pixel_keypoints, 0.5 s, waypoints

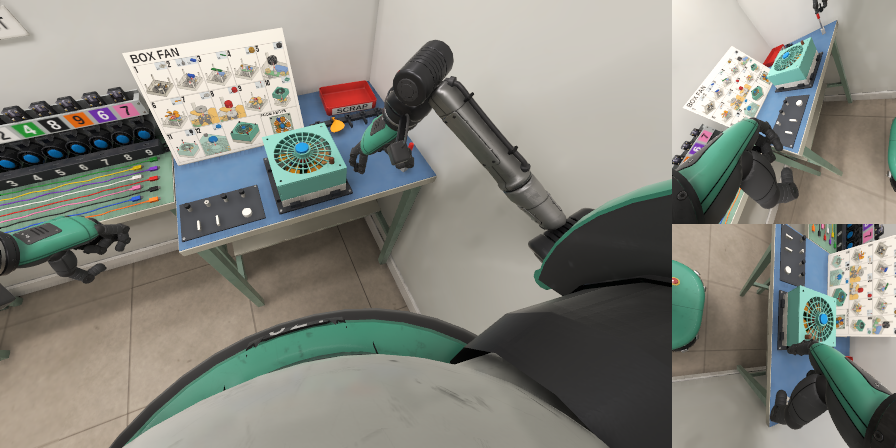R 118 -118 542, 49 36 79, -83 -9 56, 87, tips 17 28 107, 22 118 119, 5 141 112, -9 40 66, -21 39 60. L -410 66 478, 0 50 87, -43 78 -45, 16, tips 17 -25 106, 17 -69 108, 7 -44 74, -10 -40 66, -21 -39 59. Base. Head -15 59. Camera 1421, 1 -50 -86

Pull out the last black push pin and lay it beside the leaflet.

R533359500582413497531416503t499501500i502503498m500498502r500500500l500500500 L218505500272562502285541497t500500500i500500500m500500499r500500500l500500500 B519502500
